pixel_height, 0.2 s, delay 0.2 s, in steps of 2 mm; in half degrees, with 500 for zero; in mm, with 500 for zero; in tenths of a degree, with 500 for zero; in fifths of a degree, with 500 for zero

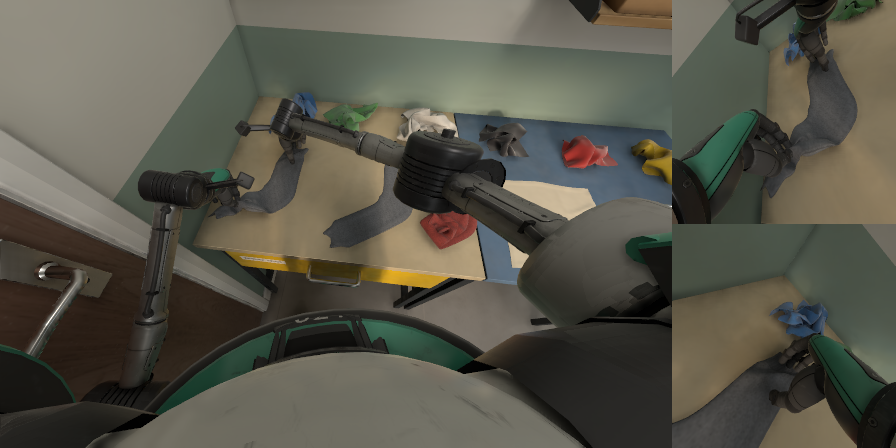R -134 515 523, 0 100 0, -15 0 99, 44, tips 15 17 125, 21 76 126, 4 77 125, -13 77 121, -27 79 110. L -251 477 314, 1 100 0, 19 0 -98, 0, tips 16 -44 122, 21 -57 125, 3 -56 124, -13 -51 122, -28 -53 109. Base. Head -8 57. Camera 1321, 1 88 47, 100 -1 0

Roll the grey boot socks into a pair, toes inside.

R291156395500500500501t500500500i500500500m500500500r500500500l500500500 L233201422t501487495i499511496m501504498r500500500l500500500
